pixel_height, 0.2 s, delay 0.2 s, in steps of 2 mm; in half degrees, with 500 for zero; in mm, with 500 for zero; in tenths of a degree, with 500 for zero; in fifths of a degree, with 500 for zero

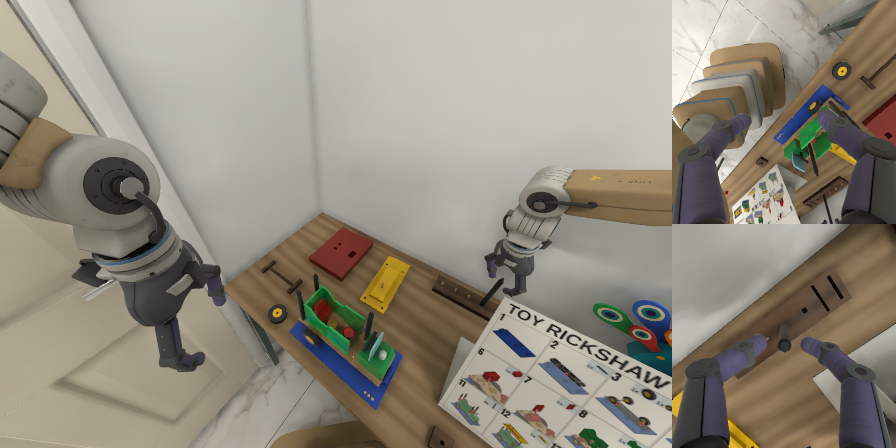R 443 517 353, 22 97 6, 23 1 -97, 33, tips 0 -25 146, 0 24 146. L -182 319 145, 1 100 1, -4 -1 100, 65, tips 0 42 146, 0 -40 147. Base. Head -7 41. Camera 1415, 0 66 75, 100 0 0

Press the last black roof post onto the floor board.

R498281447500500500500t500500500i500500500 L207324548500500500501t500500500i500500500 B500500500 E500500
